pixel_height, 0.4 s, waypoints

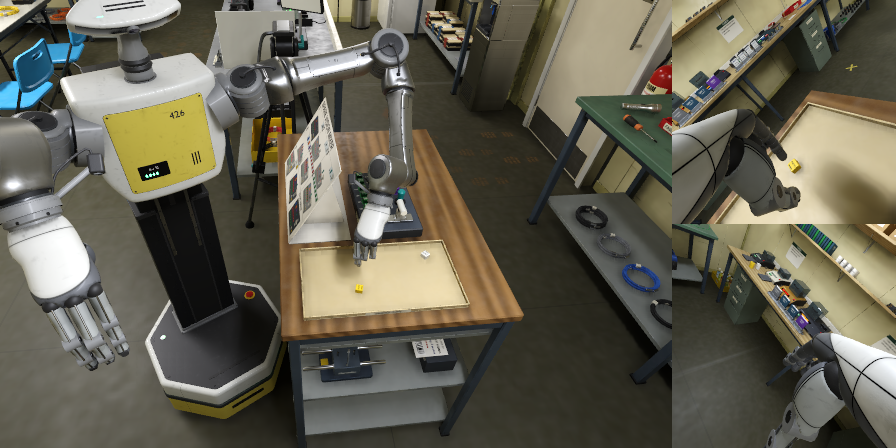R -300 476 312, 0 100 0, 57 0 -82, 104, tips 9 -10 133, 25 112 135, 7 113 135, -11 113 131. L 93 805 732, -1 100 1, 31 0 95, 24, tips 14 -23 134, 16 -79 135, 7 -47 80, -11 -44 71. Base. Camera 899, 2 69 73, 100 -3 0

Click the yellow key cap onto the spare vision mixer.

R102315423500500500500 L359277051499483499499t500500500i500499500m500500499r500500500 B500500500
